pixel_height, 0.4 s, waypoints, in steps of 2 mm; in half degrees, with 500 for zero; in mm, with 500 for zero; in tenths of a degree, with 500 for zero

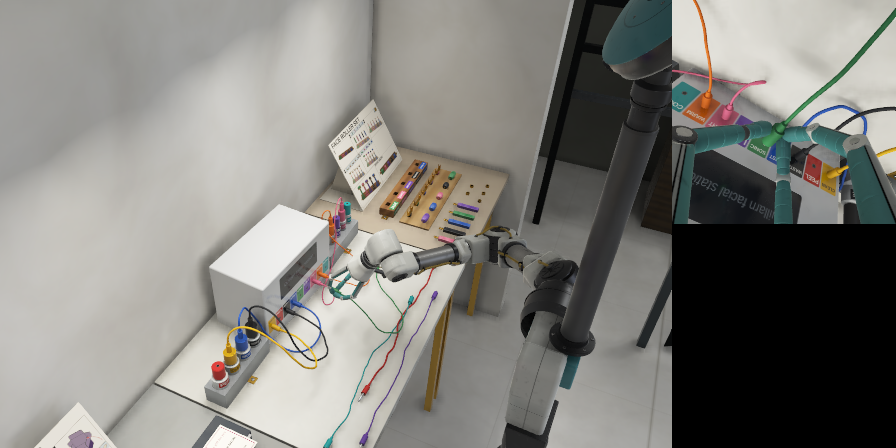R -4 1352 1384, -47 85 24, -46 0 -89, 6, tips 0 -20 198, 4 2 199, -3 1 199. Base. Camera 2341, 0 62 79, 100 0 0

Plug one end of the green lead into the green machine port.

R319303463498501496522t500521493i470483483m530484483
